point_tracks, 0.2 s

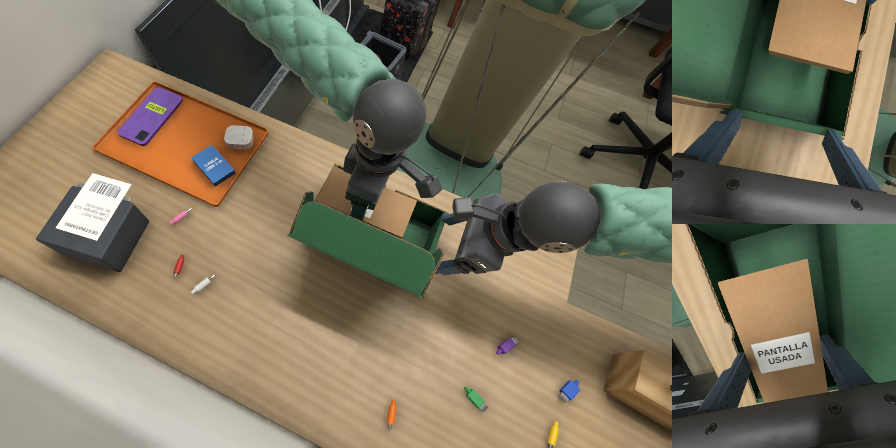R 53 -44 647, -6 41 91, -41 82 -40, 76. L 184 33 651, -44 20 87, 41 -82 40, 90. Base. Camera 677, 6 -42 -91
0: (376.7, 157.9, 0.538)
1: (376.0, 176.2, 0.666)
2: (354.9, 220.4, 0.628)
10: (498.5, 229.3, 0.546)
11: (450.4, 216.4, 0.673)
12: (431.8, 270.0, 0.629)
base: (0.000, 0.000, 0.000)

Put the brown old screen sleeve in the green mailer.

0: (385.7, 181.2, 0.567)
1: (382.5, 196.7, 0.693)
2: (364.7, 235.6, 0.659)
10: (496.3, 230.5, 0.552)
11: (449.8, 217.8, 0.679)
12: (431.3, 271.0, 0.636)
